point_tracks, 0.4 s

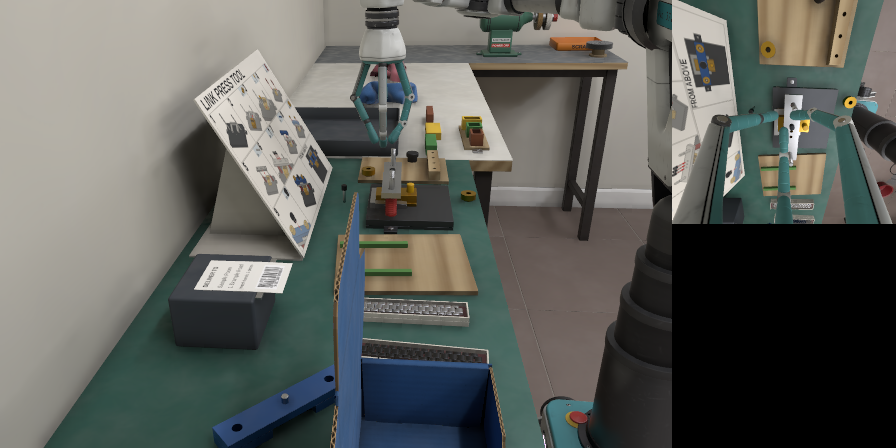R 90 -162 1158, 4 91 41, 83 20 -52, 21, tips 0 -17 200, 15 9 199, -15 8 199. Base. Camera 480, -2 -90 -43
0: (381.6, 73.8, 1.109)
1: (372.9, 136.4, 1.169)
2: (391.7, 139.1, 1.147)
3: (0.000, -0.017, 0.200)
4: (0.015, 0.009, 0.199)
5: (-0.015, 0.008, 0.199)
base: (0.000, 0.000, 0.000)

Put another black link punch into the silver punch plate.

0: (356.4, 66.0, 1.210)
1: (350.7, 123.2, 1.275)
2: (364.0, 126.9, 1.246)
5: (-0.015, 0.009, 0.199)
